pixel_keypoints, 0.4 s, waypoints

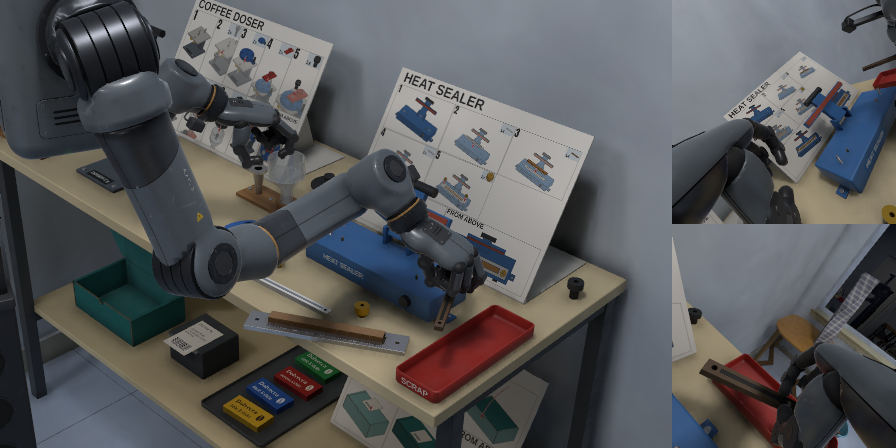R 182 106 1636, 10 83 54, 85 21 -48, 2, tips 17 32 107, 25 56 109, 6 45 63, -14 43 56. L -112 -112 1858, 28 79 55, -92 39 -10, 13, tips 18 -26 107, 26 -67 109, 6 -44 75, -13 -40 67. Base. Camera 1001, 2 -87 -50

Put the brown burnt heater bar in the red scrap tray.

R628536488627631487636637486t502507497i499493496m500500500r500500500 L414317500428408500443399500t500500500i500500500m500500500r500500499
